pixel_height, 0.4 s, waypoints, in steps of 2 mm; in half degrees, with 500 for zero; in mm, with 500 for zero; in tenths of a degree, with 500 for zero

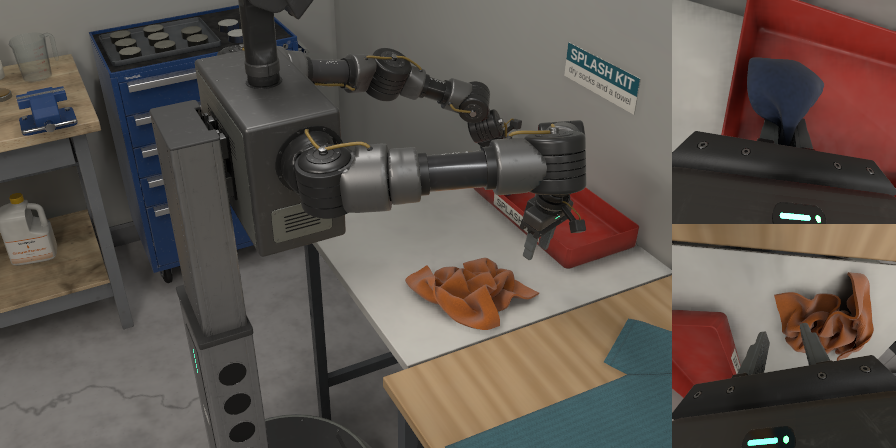R 387 1018 1391, -11 99 13, -76 0 -65, 44. L 425 1110 1838, 43 88 19, 40 0 -92, 13. Base. Camera 1990, -3 56 83, 100 5 0

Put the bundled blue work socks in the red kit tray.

R535247486 L511184432500500500494
